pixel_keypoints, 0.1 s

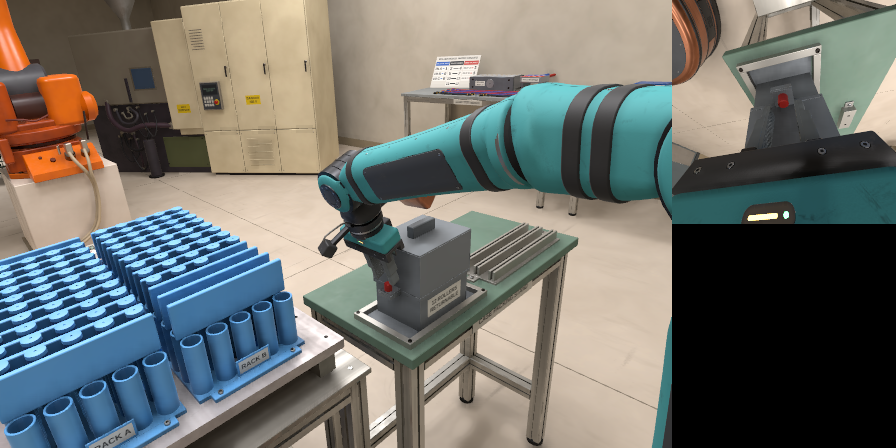R 96 98 887, 33 76 56, -66 -24 72, 30. Camera 536, -8 -92 -38

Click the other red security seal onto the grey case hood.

R525460467558543459531528478
